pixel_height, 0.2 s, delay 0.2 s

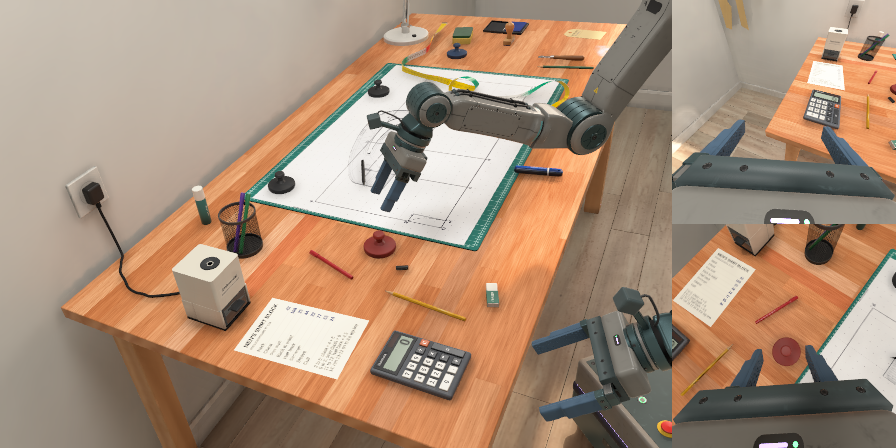R 17 699 1061, -49 87 -12, -24 0 97, 60. L 213 693 569, -86 50 13, 17 5 98, 110. Camera 832, -6 58 81, 99 11 0

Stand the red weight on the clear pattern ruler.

R383212093 L543394100500500500500
